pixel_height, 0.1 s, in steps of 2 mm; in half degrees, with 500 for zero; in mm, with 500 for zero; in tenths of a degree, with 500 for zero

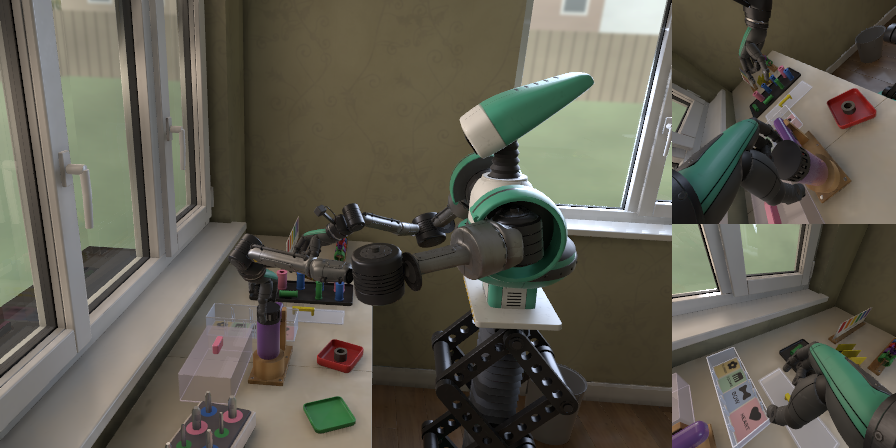R -82 610 1441, -43 86 -27, -54 -1 84, 36, tips 15 11 124, 15 82 125, 6 43 74, -10 40 66, -21 39 59. L -145 624 1168, 0 100 0, -20 0 -98, 45, tips 18 -6 125, 14 -88 125, 7 -44 66, -10 -43 57, -22 -41 51. Base. Camera 1563, 1 32 95, 100 -4 0

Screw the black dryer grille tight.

R299262477500500500501t500500500i500500500m500500500r500500500l500500500 L266306473500500500505t497504500i502495500m500501507r500502505l501501504 B500500500
